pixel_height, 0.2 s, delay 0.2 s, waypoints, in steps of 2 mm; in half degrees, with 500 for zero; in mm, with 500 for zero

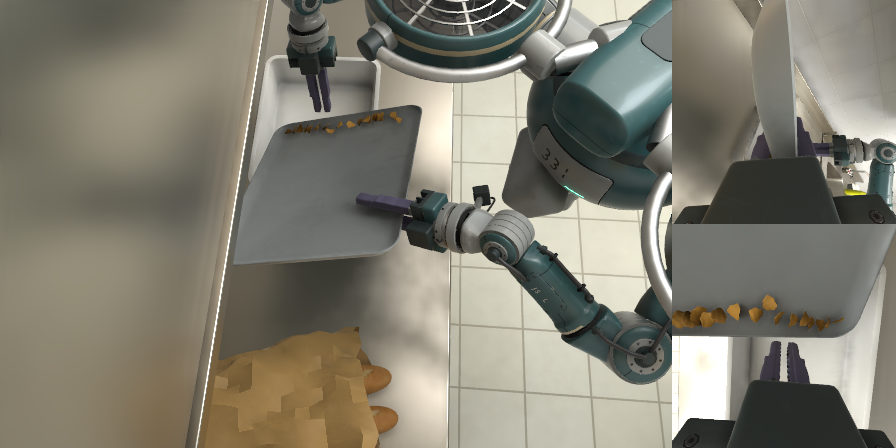R -87 1015 685, 8 95 -29, -99 11 11, 7. L -6 887 411, -79 44 42, -23 -86 46, 18. Camera 2055, -6 92 40, 100 6 0

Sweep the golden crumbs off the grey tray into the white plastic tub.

R306113517470503490502 L372169614476504490495
